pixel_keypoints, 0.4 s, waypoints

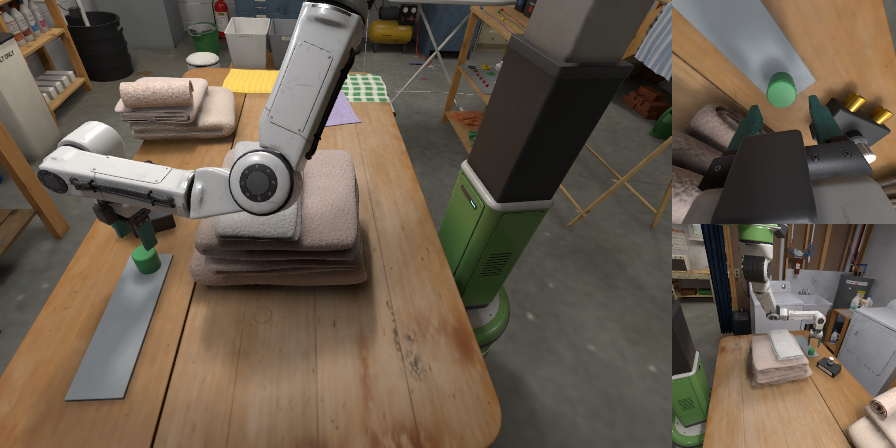R -435 27 788, -5 72 70, -90 -34 28, 68. Base. Camera 693, 5 -72 -69

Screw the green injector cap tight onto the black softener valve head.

R291488548324556544296535542 B500500500
